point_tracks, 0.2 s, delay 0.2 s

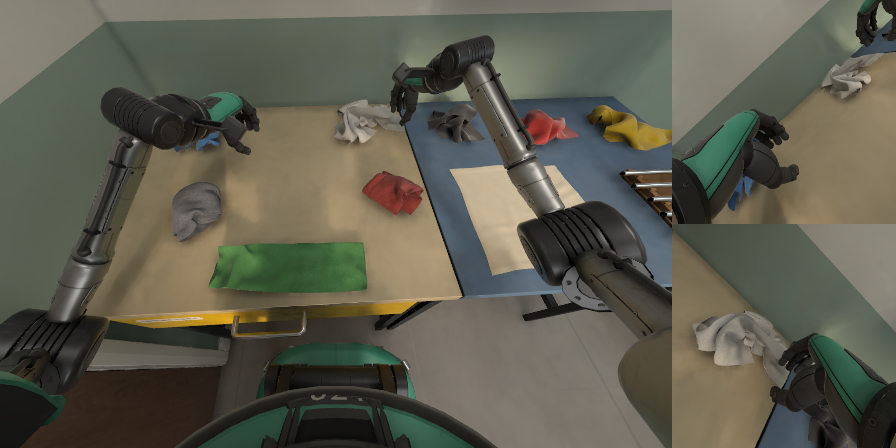R 168 -290 591, -4 40 92, -26 -89 37, 35, tips 15 22 124, 21 72 125, 4 72 125, -13 73 121, -28 74 109. L -189 -189 489, 8 21 98, -19 96 -19, 41, tips 15 -19 124, 21 -75 125, 4 -75 125, -13 -76 122, -28 -78 109. Base. Head 0 46. Camera 1202, 0 -52 -85
0: (415.3, 65.7, 0.481)
1: (402.5, 120.6, 0.580)
2: (394.8, 105.9, 0.601)
3: (0.015, 0.022, 0.124)
4: (0.021, 0.072, 0.125)
5: (0.004, 0.072, 0.125)
6: (-0.013, 0.073, 0.121)
7: (-0.028, 0.074, 0.109)
10: (215.2, 94.4, 0.372)
11: (244.6, 149.2, 0.483)
12: (252.0, 124.1, 0.495)
13: (0.015, -0.019, 0.124)
14: (0.021, -0.075, 0.125)
15: (0.004, -0.075, 0.125)
16: (-0.013, -0.076, 0.122)
17: (-0.028, -0.078, 0.109)
base: (0.000, 0.000, 0.000)
head: (0.000, 0.803)

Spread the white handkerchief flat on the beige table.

0: (410.9, 68.0, 0.513)
1: (401.3, 121.0, 0.608)
2: (392.6, 108.3, 0.631)
3: (0.015, 0.023, 0.124)
5: (0.004, 0.071, 0.125)
7: (-0.028, 0.075, 0.109)
10: (215.8, 95.0, 0.374)
11: (244.9, 149.6, 0.485)
12: (252.3, 124.5, 0.497)
13: (0.015, -0.018, 0.124)
17: (-0.028, -0.077, 0.109)
